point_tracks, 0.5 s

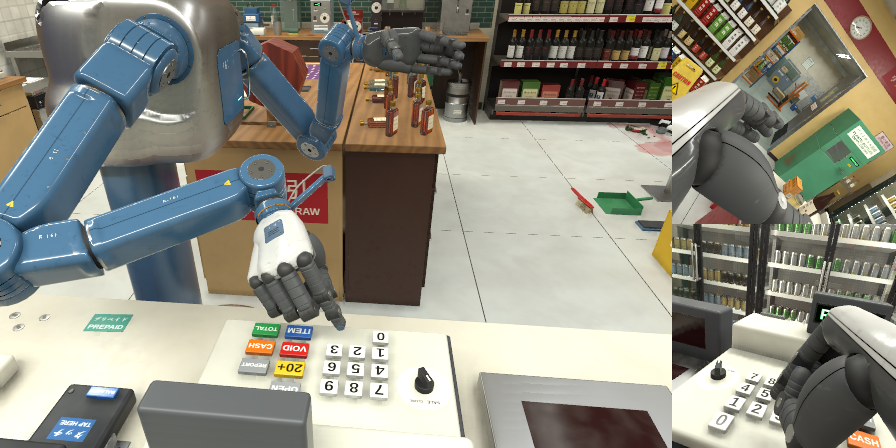R -1 147 721, 50 86 6, -10 13 -99, 0, tips 30 62 114, 24 68 176, 9 62 106, -14 57 94, -32 55 85. L 213 -396 1078, 38 51 -77, -92 22 -32, 136, tips 21 15 175, 30 -148 177, 6 -149 178, -18 -150 173, -40 -147 146. Camera 682, -1 -87 -50
0: (295.2, 251.2, 0.714)
1: (335.2, 316.0, 0.731)
2: (333.8, 320.3, 0.711)
3: (0.030, 0.062, 0.114)
4: (0.024, 0.068, 0.176)
5: (0.009, 0.062, 0.106)
6: (-0.014, 0.057, 0.094)
7: (-0.032, 0.055, 0.085)
10: (401.6, 40.2, 1.171)
11: (397.5, 54.7, 1.054)
12: (455.9, 47.7, 1.103)
13: (0.021, 0.015, 0.175)
14: (0.030, -0.148, 0.177)
15: (0.006, -0.149, 0.178)
16: (-0.018, -0.150, 0.173)
17: (-0.040, -0.147, 0.146)

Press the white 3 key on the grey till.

0: (291.6, 275.0, 0.728)
1: (330.8, 338.1, 0.745)
2: (329.4, 342.9, 0.725)
3: (0.031, 0.063, 0.114)
6: (-0.014, 0.057, 0.093)
10: (401.7, 40.3, 1.171)
11: (397.6, 54.7, 1.054)
12: (455.9, 47.8, 1.103)
